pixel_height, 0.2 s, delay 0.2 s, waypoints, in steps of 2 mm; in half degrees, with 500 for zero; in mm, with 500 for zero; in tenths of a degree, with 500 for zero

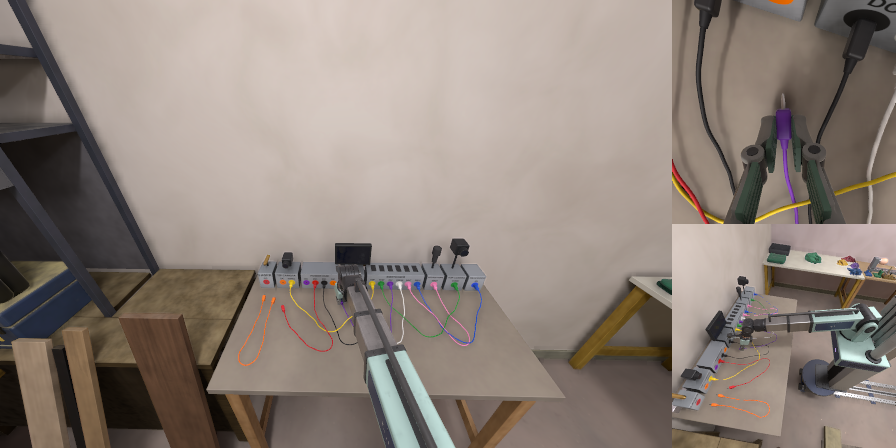R 24 815 723, -10 95 31, 95 0 31, 13. Base. Camera 1692, 0 50 86, 100 0 0

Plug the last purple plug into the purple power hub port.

R316288460501524500487 B500500500
